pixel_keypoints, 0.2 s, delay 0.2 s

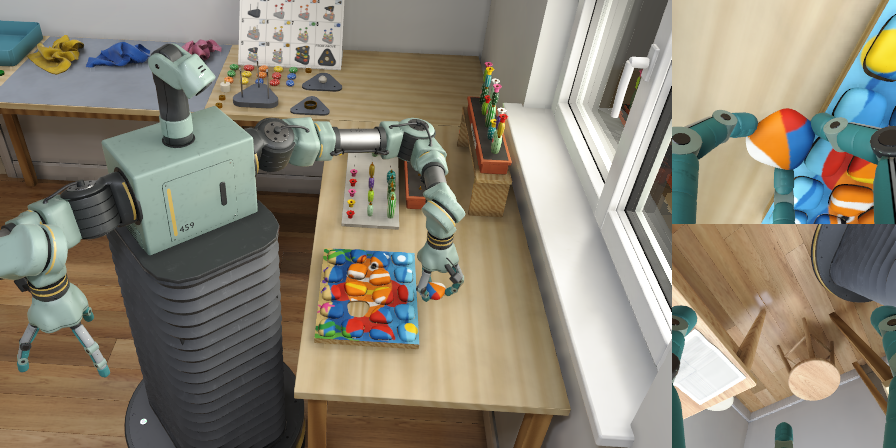R -472 224 1166, -2 78 63, 89 -27 36, 142, tips 0 -82 147, 71 41 147, -71 41 147. L 238 158 1580, 1 78 63, -66 48 -58, 49, tips 0 33 146, 28 -16 145, -28 -16 146. Base. Camera 1181, 2 -78 -63

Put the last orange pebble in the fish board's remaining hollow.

R221615500189708500283663500 L547543491537609493549589490t500490497i489508496m513507496 B500500500
